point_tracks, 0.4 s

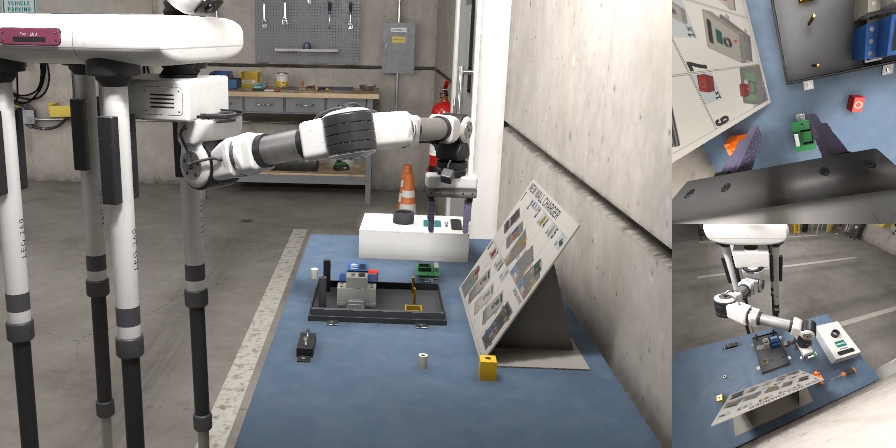R 254 7 1770, -2 97 25, -100 -3 2, 66. Base. Camera 584, 1 -97 -24
0: (450.5, 173.9, 1.740)
1: (466.4, 226.7, 1.769)
2: (428.2, 225.6, 1.771)
base: (0.000, 0.000, 0.000)

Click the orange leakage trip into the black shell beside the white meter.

0: (482.9, 171.3, 1.792)
1: (498.4, 222.5, 1.821)
2: (461.3, 221.9, 1.821)
